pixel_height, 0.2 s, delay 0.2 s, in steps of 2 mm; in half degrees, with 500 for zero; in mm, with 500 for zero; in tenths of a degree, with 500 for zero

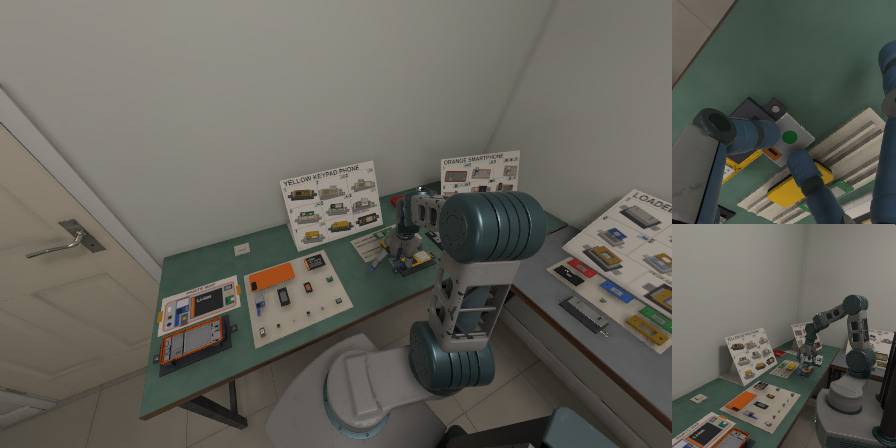R 217 637 504, 7 98 17, -41 -13 90, 16, tips 0 -18 156, 102 0 153, 0 17 156, -102 0 153. Base. Camera 1556, 0 68 73, 100 0 0

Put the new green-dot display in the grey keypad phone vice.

R414253449482501507485t500503499i500500501m500494498r500500500 B500500500
